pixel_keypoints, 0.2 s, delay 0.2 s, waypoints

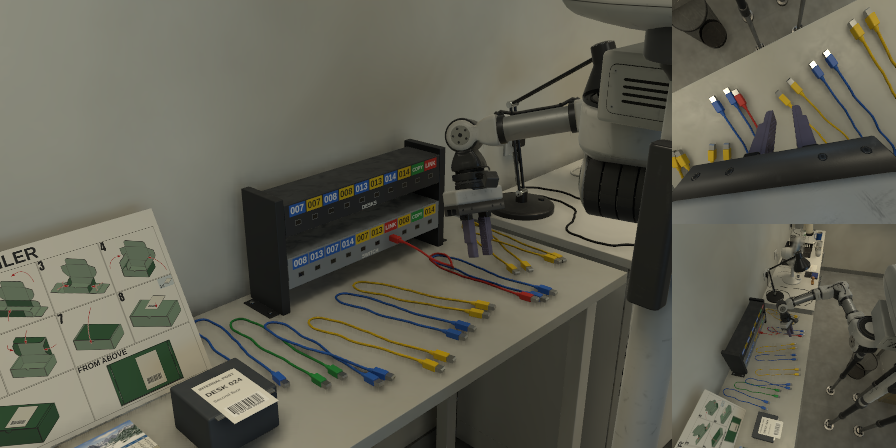R 279 51 1392, 13 99 2, -88 13 -46, 24. Camera 1457, -3 -93 -38

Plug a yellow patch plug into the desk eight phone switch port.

R623460498649543501635553496
